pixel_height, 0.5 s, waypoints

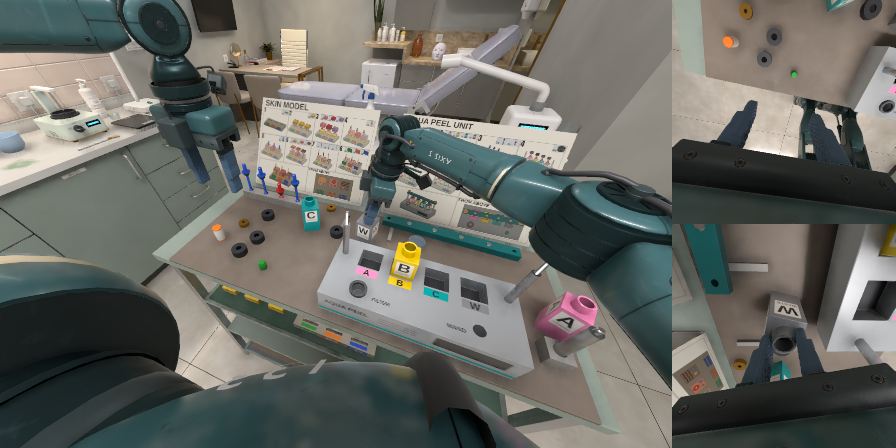R 84 369 429, -17 99 2, -11 0 -99, 28. L -209 215 345, -1 100 0, 93 1 -37, 64. Base. Camera 478, 0 68 73, 100 0 0

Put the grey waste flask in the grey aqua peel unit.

R370207133500499500490 L218179263 B500500500
